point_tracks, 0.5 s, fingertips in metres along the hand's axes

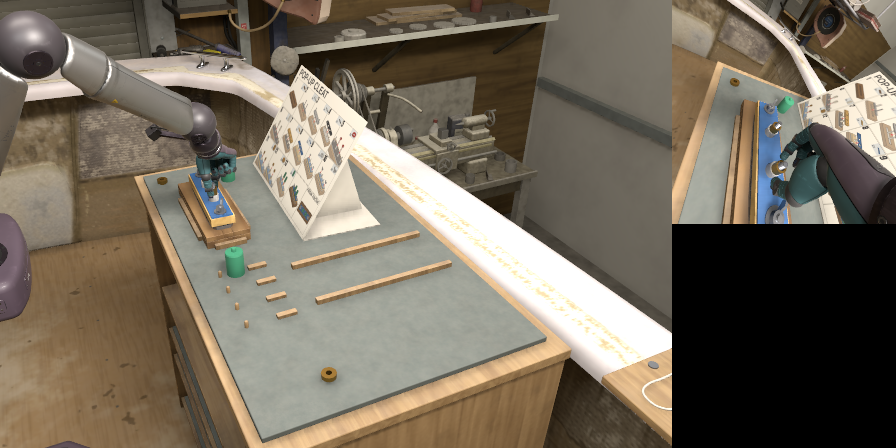R -281 -84 1453, -2 85 53, 9 -53 84, 16, tips 15 25 124, 15 68 125, 6 43 73, -10 41 64, -22 39 57. Base. Camera 792, 0 -85 -52
0: (207.1, 138.0, 1.390)
1: (209.9, 190.1, 1.438)
2: (213.8, 182.6, 1.468)
3 thumb: (0.015, 0.025, 0.124)
4 index: (0.015, 0.068, 0.125)
5 middle: (0.006, 0.043, 0.073)
6 ring: (-0.010, 0.041, 0.064)
7 little: (-0.022, 0.039, 0.057)
base: (0.000, 0.000, 0.000)

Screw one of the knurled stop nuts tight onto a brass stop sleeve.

0: (204.5, 120.8, 1.371)
1: (208.1, 174.4, 1.419)
2: (212.1, 167.3, 1.449)
5 middle: (0.006, 0.044, 0.074)
6 ring: (-0.010, 0.040, 0.066)
7 little: (-0.021, 0.039, 0.059)
